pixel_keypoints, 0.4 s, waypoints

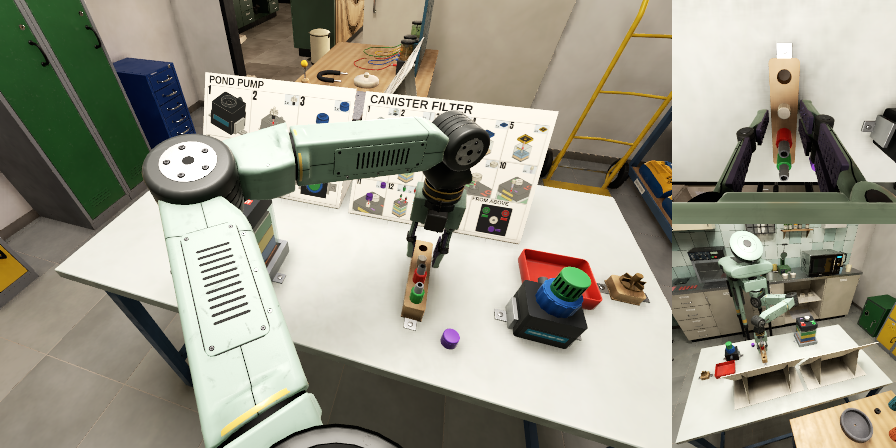R 178 55 638, 0 73 69, 96 21 -21, 39. Base. Head 0 44. Camera 558, 0 -73 -69

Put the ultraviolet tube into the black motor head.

R598482522
